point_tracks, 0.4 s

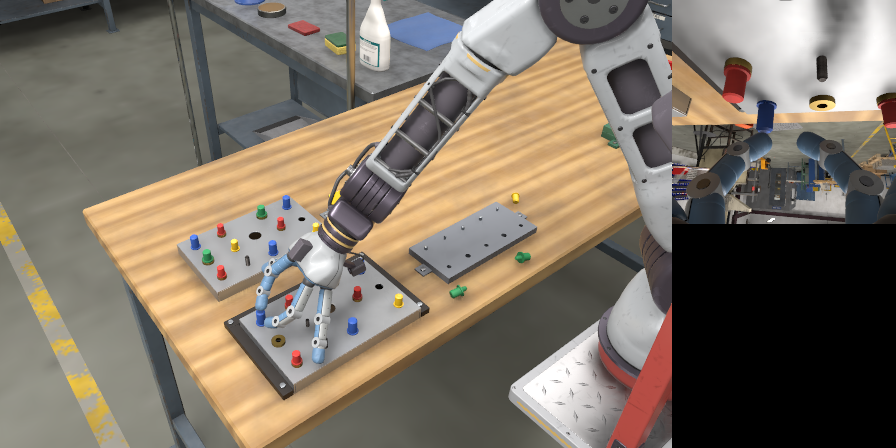R -92 139 961, -59 75 30, 44 60 -67, 126, tips 18 -98 131, 18 104 128, -18 18 147, -18 -18 147. Camera 757, -2 -78 -62
0: (320.5, 255.2, 0.926)
1: (259.3, 280.8, 1.010)
2: (294.2, 346.3, 0.912)
3: (0.018, -0.098, 0.131)
4: (0.018, 0.104, 0.128)
5: (-0.018, 0.018, 0.147)
6: (-0.018, -0.018, 0.147)

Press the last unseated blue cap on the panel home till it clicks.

0: (320.8, 260.8, 0.932)
1: (260.0, 285.8, 1.016)
2: (294.7, 351.4, 0.919)
3: (0.018, -0.099, 0.131)
4: (0.018, 0.103, 0.128)
